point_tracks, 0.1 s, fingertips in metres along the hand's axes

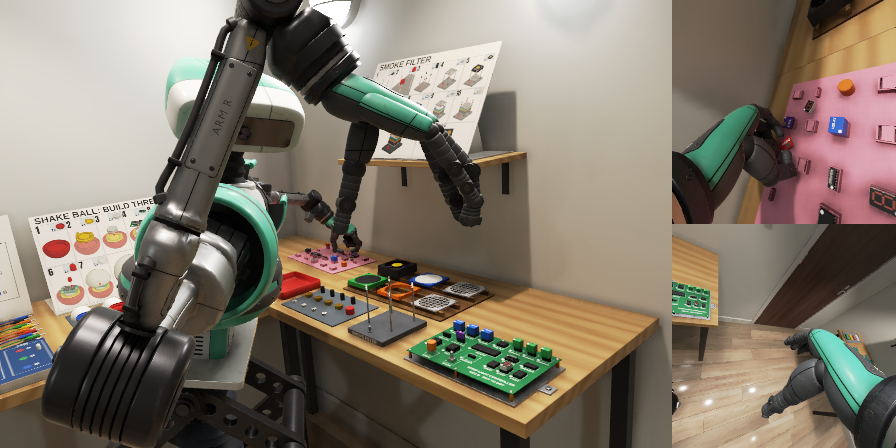R 63 -7 481, 9 97 21, 99 -10 4, 96, tips 15 -12 123, 21 106 124, 4 106 125, -13 107 122, -28 104 102. L 40 103 1735, 15 93 32, -96 6 26, 12, tips 17 -28 107, 18 -66 108, 6 -43 75, -10 -40 66, -21 -39 59. Base. Camera 486, -9 -97 -21
0: (392.9, 85.4, 0.457)
1: (340.4, 221.3, 0.479)
2: (460.9, 209.5, 0.484)
3 thumb: (0.015, -0.012, 0.123)
4 index: (0.021, 0.106, 0.124)
5 middle: (0.004, 0.106, 0.125)
6 ring: (-0.013, 0.107, 0.122)
7 little: (-0.028, 0.104, 0.102)
10: (341.7, 220.1, 1.696)
11: (342.3, 253.1, 1.739)
12: (351.3, 252.6, 1.731)
13 thumb: (0.017, -0.028, 0.107)
14 index: (0.018, -0.066, 0.108)
15 middle: (0.006, -0.043, 0.075)
16 ring: (-0.010, -0.040, 0.066)
17 little: (-0.021, -0.039, 0.059)
base: (0.000, 0.000, 0.000)

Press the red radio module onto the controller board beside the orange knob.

0: (393.0, 85.5, 0.456)
1: (340.4, 221.4, 0.479)
2: (461.0, 209.6, 0.483)
10: (341.7, 220.8, 1.697)
11: (342.3, 253.8, 1.740)
12: (351.5, 253.3, 1.731)
16 ring: (-0.011, -0.041, 0.066)
